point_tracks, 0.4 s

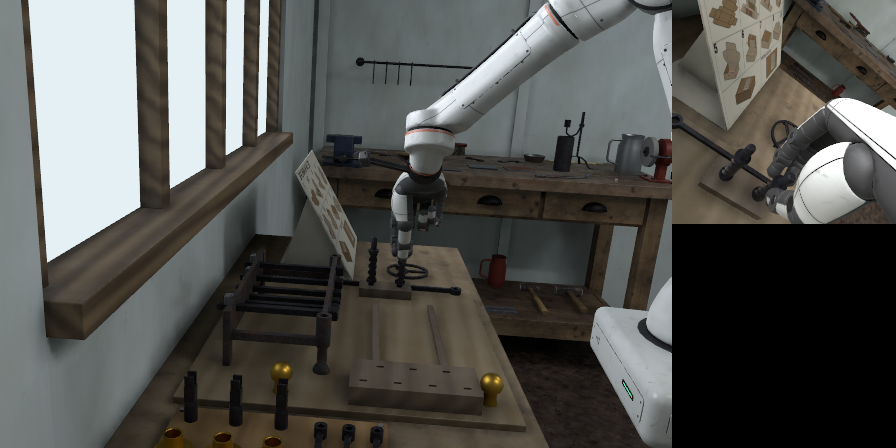R 139 54 1257, -6 96 26, 6 -25 97, 11, tips 21 49 176, 34 81 178, 8 82 178, -14 58 85, -30 58 76. Base. Camera 481, 5 -97 -26
0: (406.5, 192.6, 1.226)
1: (401.9, 251.1, 1.242)
2: (401.2, 246.6, 1.272)
3: (0.021, 0.049, 0.176)
4: (0.034, 0.081, 0.178)
5: (0.008, 0.082, 0.178)
6: (-0.014, 0.058, 0.085)
7: (-0.030, 0.058, 0.076)
base: (0.000, 0.000, 0.000)

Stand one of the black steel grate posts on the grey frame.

0: (407.6, 178.8, 1.218)
1: (402.8, 237.1, 1.239)
2: (402.4, 234.4, 1.259)
3: (0.023, 0.064, 0.171)
4: (0.032, 0.072, 0.175)
5: (0.008, 0.074, 0.174)
6: (-0.014, 0.059, 0.080)
7: (-0.031, 0.060, 0.072)
